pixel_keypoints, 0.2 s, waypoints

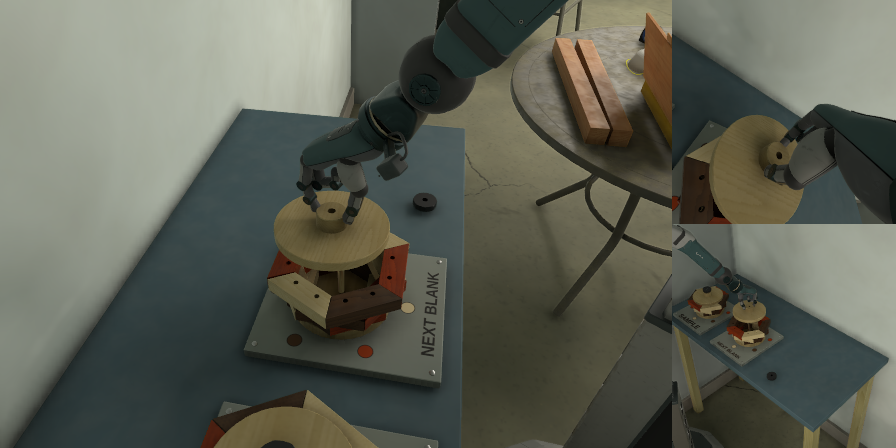R -5 -20 674, 1 75 66, -88 -30 35, 20, tips 16 23 124, 15 72 125, 7 45 63. Base. Camera 631, -1 -75 -66

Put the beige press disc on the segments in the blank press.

R503364506512484509496476502t503537485i506463485m500500500 B500500500
